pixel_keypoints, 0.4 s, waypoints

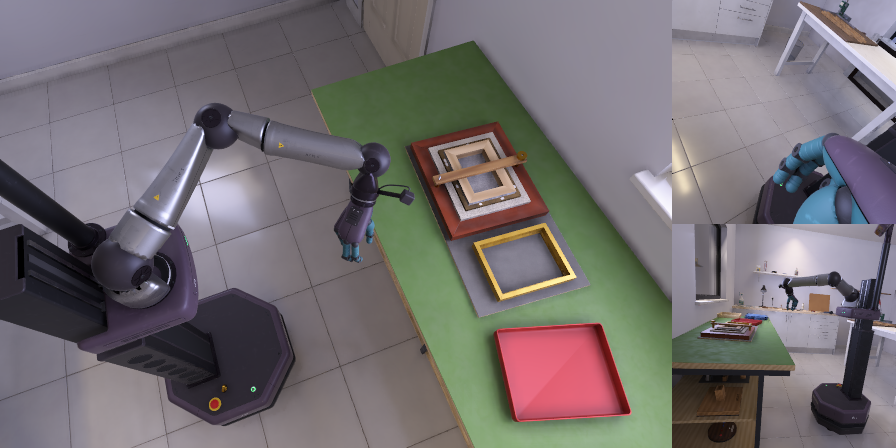R 66 60 1032, 19 53 83, -58 74 -34, 40, tips 15 19 125, 24 74 125, 6 74 125, -10 40 66, -21 39 60. Base. Camera 1989, -4 -44 -90

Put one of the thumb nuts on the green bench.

R519599420531618427513638434t500500500m500500500r500500500l500500500
